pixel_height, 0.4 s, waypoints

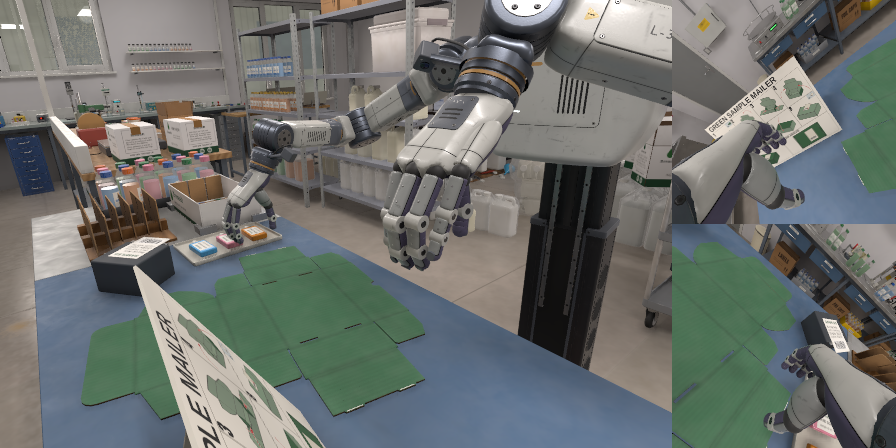R -203 339 898, 12 99 8, -83 14 -54, 71, tips 15 5 125, 21 90 126, 4 93 125, -12 91 122, -28 92 108. L 90 162 389, 4 100 2, 81 -5 58, 72, tips 15 -5 125, 21 -90 126, 4 -93 125, -12 -91 122, -28 -93 108. Base. Camera 428, -2 35 94, 100 5 0

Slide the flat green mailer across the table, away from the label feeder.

R252236076500500500491t500502500i500497500m500495500r500497500l500498501 L376284187503518496490t500497500i500503500m500505500r500503500l500502501 B500500500
